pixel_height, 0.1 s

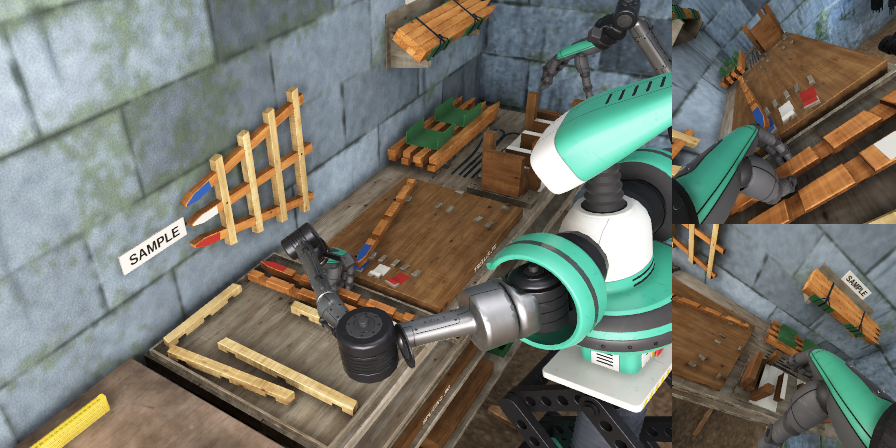R 517 614 1485, 0 100 0, -71 0 71, 96, tips 15 -12 123, 21 106 124, 4 106 125, -13 107 122, -28 104 102. L -49 933 1159, 0 100 0, -55 0 -83, 18, tips 15 -29 125, 24 -61 126, 6 -63 125, -10 -40 65, -21 -39 59. Base. Camera 959, -3 54 84, 100 6 0

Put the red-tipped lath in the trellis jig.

L339289026500500500484t502477492i498512497m499508497r500500498l501500497 B500500500
